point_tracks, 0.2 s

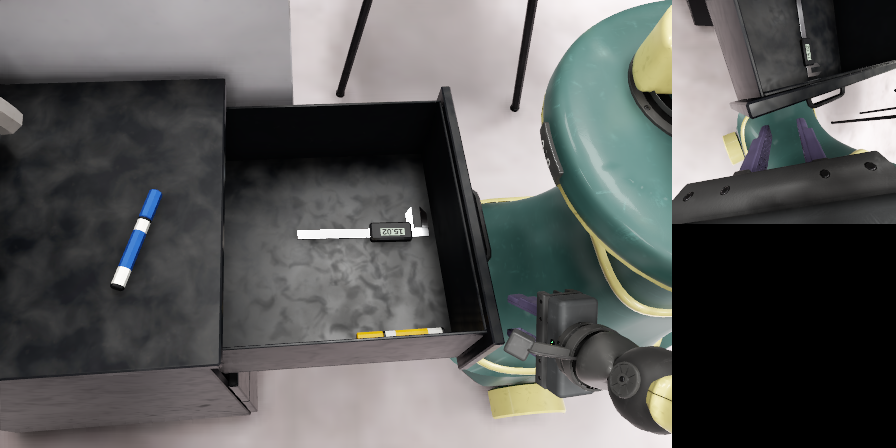R 241 123 695, -22 -12 97, -3 -99 -13, 36. Camera 803, 5 -43 -90
0: (578.5, 348.5, 0.579)
1: (517.5, 336.9, 0.699)
2: (518.1, 295.9, 0.692)

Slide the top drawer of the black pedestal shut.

0: (575.0, 348.7, 0.579)
1: (514.7, 337.1, 0.698)
2: (515.2, 296.1, 0.691)
